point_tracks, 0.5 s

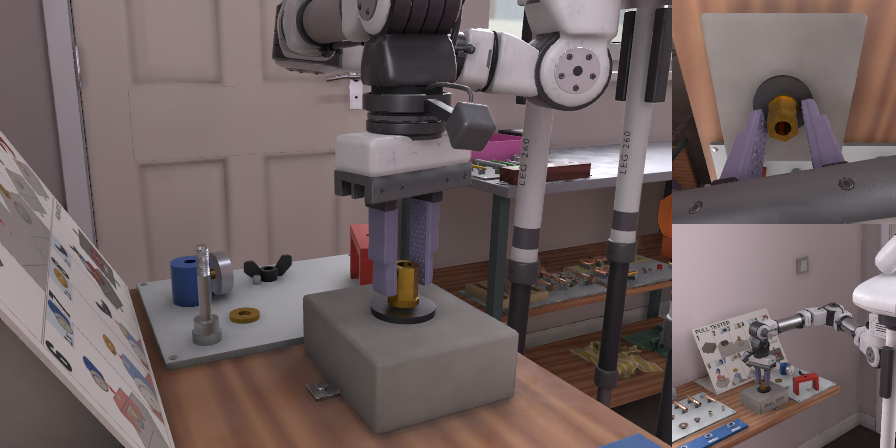R 57 43 506, 1 97 26, -79 17 -59, 31. Camera 256, 0 -97 -25
0: (405.0, 131.5, 0.475)
1: (423.4, 267.0, 0.521)
2: (379.6, 280.0, 0.491)

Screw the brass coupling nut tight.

0: (405.2, 131.5, 0.475)
1: (393.3, 263.8, 0.530)
2: (412.3, 283.7, 0.482)
